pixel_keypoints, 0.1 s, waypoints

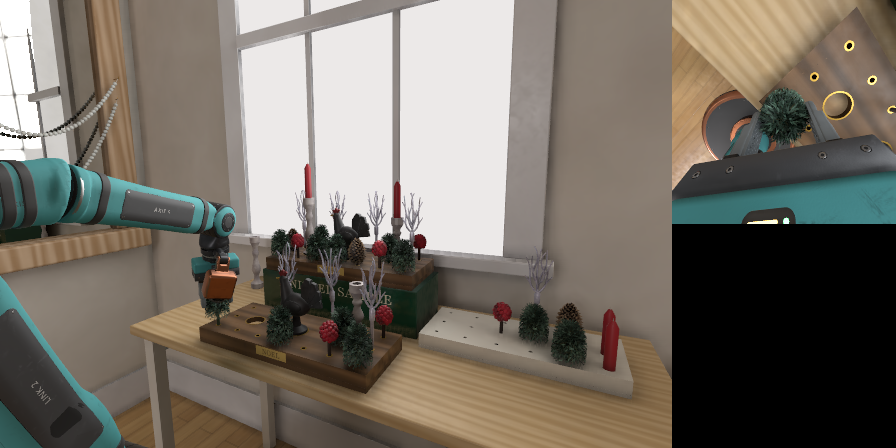R -317 202 970, -6 95 29, 87 -9 49, 58. Camera 445, -2 -99 -15

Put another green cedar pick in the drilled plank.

R379554501368620503395612499
